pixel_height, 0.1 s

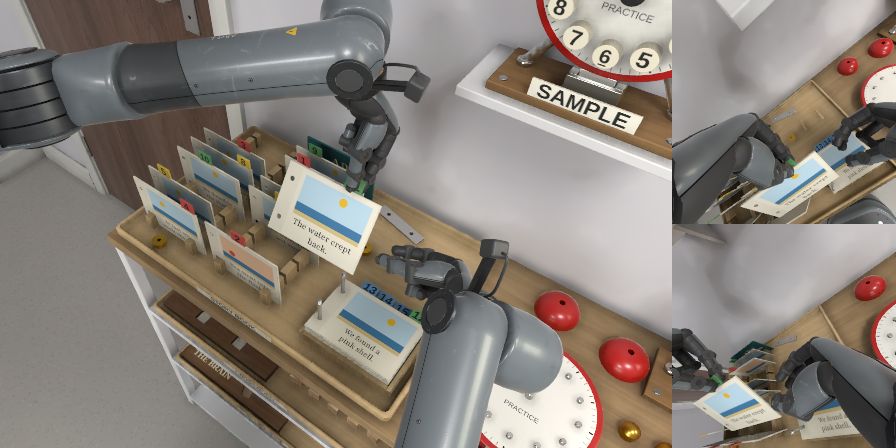R 89 543 414, -80 25 55, 58 57 58, 18, tips 16 30 124, 25 64 125, 6 64 125, -13 40 67. L 39 479 496, -28 87 -39, -51 -49 -71, 0, tips 16 -40 123, 24 -53 125, 6 -53 124, -14 -42 56. Base. Camera 727, 2 75 66, 100 -2 0

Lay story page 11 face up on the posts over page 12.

R386249189512498498501t500500500i500500500m500500500r500500500 L356179248t505468485i498518492m500515491r500500500 B500500500
